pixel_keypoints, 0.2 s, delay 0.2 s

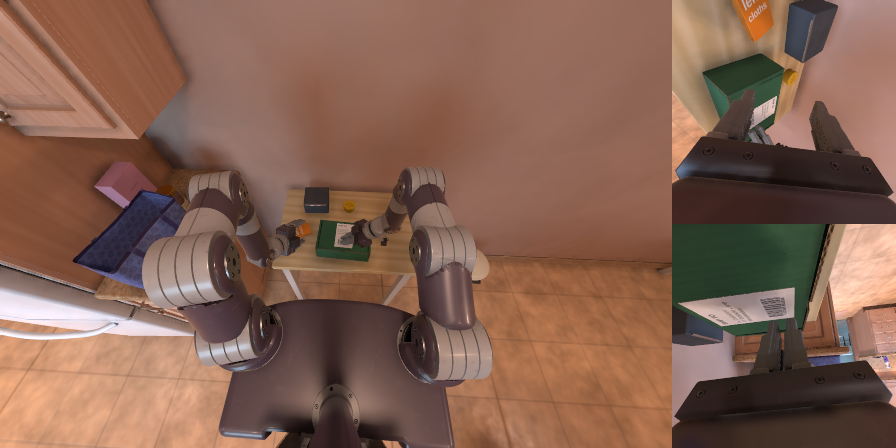R 35 66 915, -69 32 65, -6 87 -49, 9. L -135 29 854, 38 -27 88, 8 -94 -32, 70. Base. Camera 922, 0 -54 -84

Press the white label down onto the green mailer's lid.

R551502437526504454525528431 L445526499 B500500500
